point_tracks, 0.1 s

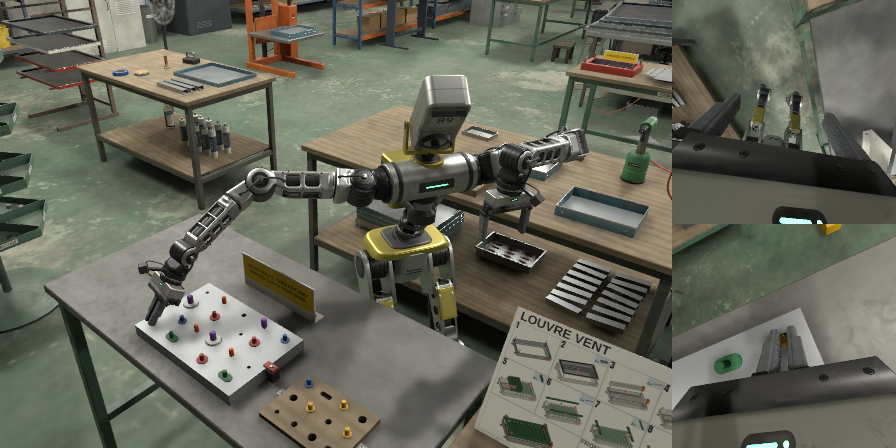R -512 263 1541, -46 89 8, -63 -39 68, 10. L 434 21 1449, 0 87 50, -94 16 -29, 110. Base. Camera 1051, 0 -87 -50
0: (169.1, 279.9, 1.531)
1: (152.6, 320.6, 1.531)
2: (148.2, 315.1, 1.551)
10: (508.5, 189.9, 1.390)
11: (479.7, 235.4, 1.430)
12: (522.3, 227.0, 1.468)
base: (0.000, 0.000, 0.000)

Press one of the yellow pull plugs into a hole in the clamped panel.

0: (168.5, 279.7, 1.530)
1: (153.5, 321.8, 1.526)
2: (147.1, 313.9, 1.555)
10: (507.9, 189.5, 1.389)
11: (479.1, 235.1, 1.429)
12: (521.7, 226.6, 1.467)
